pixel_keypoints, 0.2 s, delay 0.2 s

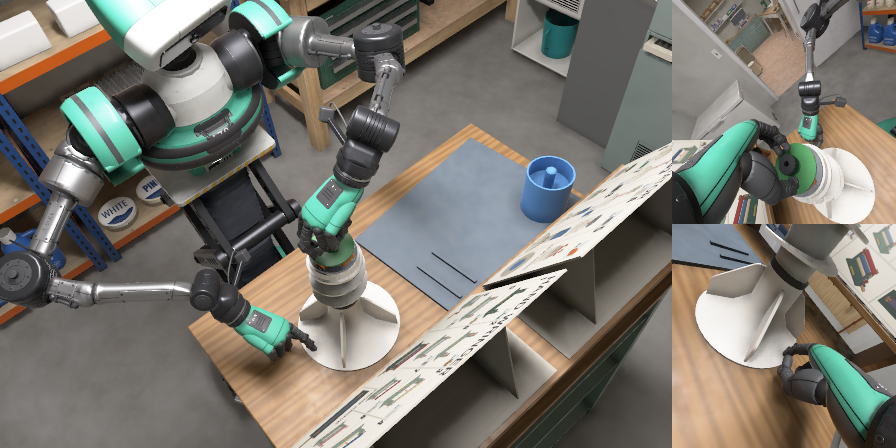R -109 250 1200, 15 61 78, 92 20 -34, 0, tips 33 78 94, 29 110 122, 5 41 64, -10 38 59, -22 38 55. L -11 23 989, 14 59 79, 81 -53 25, 40, tips 15 -19 124, 24 -73 125, 7 -74 126, -10 -40 66, -21 -40 59. Base. Camera 1964, -12 -60 -79

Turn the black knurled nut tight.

R434640505442679505451683506t500500500i500494502m500500500r500500500l500500500 L482453500492497512491543488t500500500m500499500r500500500l500501501 B500500500
